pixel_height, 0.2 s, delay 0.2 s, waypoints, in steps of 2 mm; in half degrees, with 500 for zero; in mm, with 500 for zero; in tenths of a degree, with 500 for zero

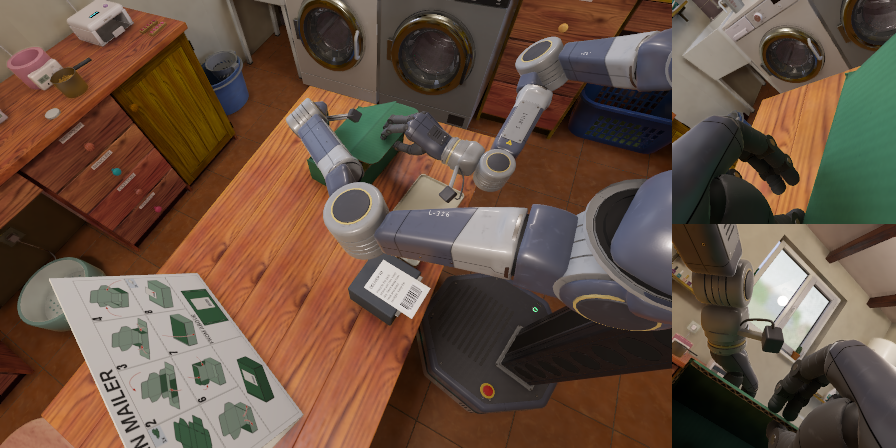R 69 564 539, -65 57 50, -46 -82 34, 6, tips 16 40 121, 23 60 124, 6 61 123, -9 40 64, -21 39 57. L -100 652 665, -1 98 17, 5 17 -98, 19, tips 15 -30 124, 23 -63 125, 7 -64 125, -10 -40 66, -22 -39 60. Base. Camera 1550, -9 87 49, 99 10 0

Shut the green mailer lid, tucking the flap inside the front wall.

R383129507492500489518t499488504i501506502m500505503r500500503l500500502 L323132449500500500501t501501500i500500500r500500499l500500500 B499500500
